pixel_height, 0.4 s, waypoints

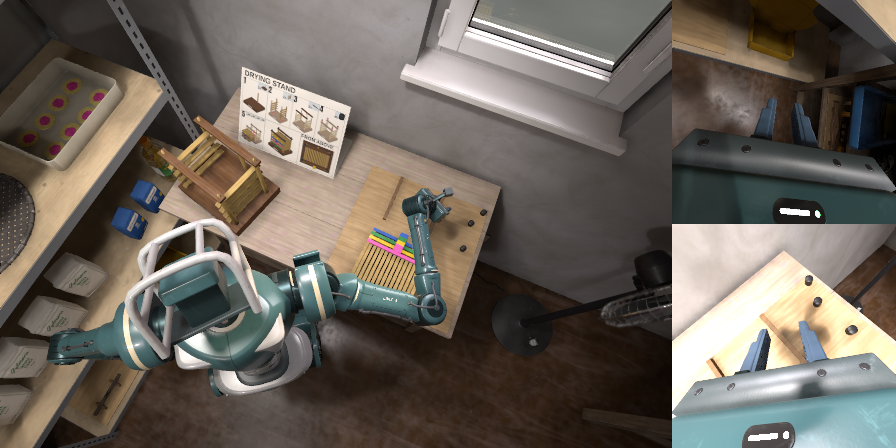R 364 1207 530, 62 71 34, 55 -7 -83, 41. L -622 1533 187, -29 77 57, 47 -40 79, 22. Base. Camera 1850, 0 93 36, 100 0 0

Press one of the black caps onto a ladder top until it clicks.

R464220576503524508500 L173319317 B500500500
